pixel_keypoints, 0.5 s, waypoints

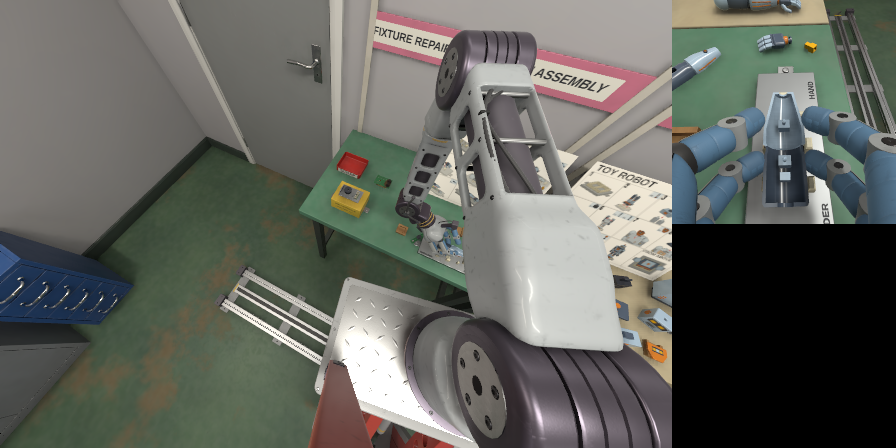R 406 81 792, 71 59 39, -46 80 -39, 26, tips 18 -21 147, 18 21 147, -18 22 147, -18 -22 147. Base. Camera 1573, 0 -44 -90

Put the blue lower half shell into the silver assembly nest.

R597507501617527503612547498t500500500i500500500m500495498r500504499 B500500500
